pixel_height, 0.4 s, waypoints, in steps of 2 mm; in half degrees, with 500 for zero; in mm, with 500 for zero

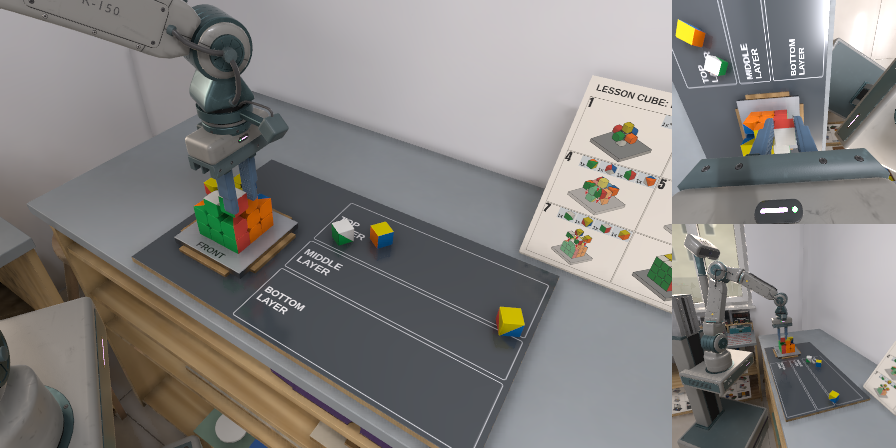R -136 423 552, 1 100 0, -56 1 -83, 29. Camera 1351, 0 65 76, 100 -1 0

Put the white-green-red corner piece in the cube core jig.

R239198462500500500471
